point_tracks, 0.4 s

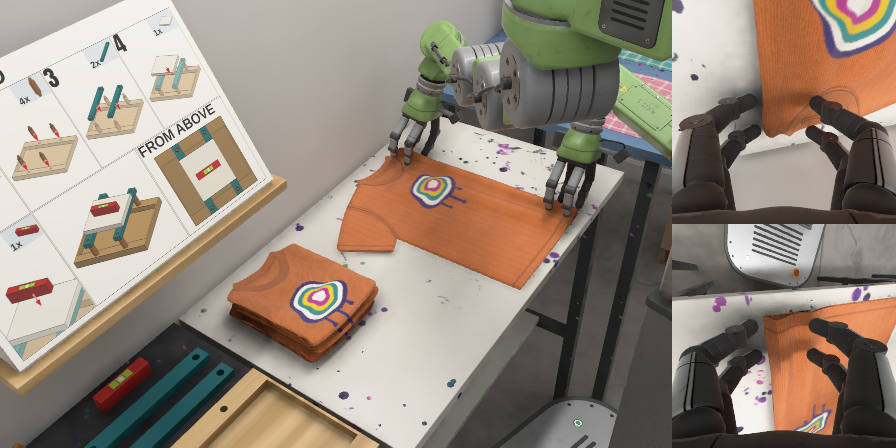R 450 -41 1425, -14 91 39, -59 24 -77, 51, tips 19 -33 146, 18 33 146, -18 33 146, -18 -33 147. L 164 -161 1611, -22 81 55, -61 33 -72, 52, tips 19 33 146, 18 -35 147, -18 -34 146, -18 33 146. Base. Camera 1735, -8 -77 -63
0: (580.4, 143.8, 1.378)
1: (570.1, 198.1, 1.452)
2: (557.5, 206.0, 1.398)
3: (0.019, -0.033, 0.146)
4: (0.018, 0.033, 0.146)
5: (-0.018, 0.033, 0.146)
6: (-0.018, -0.033, 0.147)
10: (424.2, 102.0, 1.545)
11: (400.0, 154.8, 1.585)
12: (417.6, 146.5, 1.637)
13: (0.019, 0.033, 0.146)
14: (0.018, -0.035, 0.147)
15: (-0.018, -0.034, 0.146)
16: (-0.018, 0.033, 0.146)
base: (0.000, 0.000, 0.000)

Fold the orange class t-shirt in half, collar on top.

0: (580.3, 142.6, 1.377)
1: (570.3, 196.9, 1.452)
2: (557.7, 204.8, 1.398)
6: (-0.018, -0.034, 0.147)
10: (424.0, 101.4, 1.544)
11: (400.4, 154.1, 1.585)
12: (417.4, 145.9, 1.635)
13: (0.019, 0.033, 0.147)
14: (0.018, -0.034, 0.146)
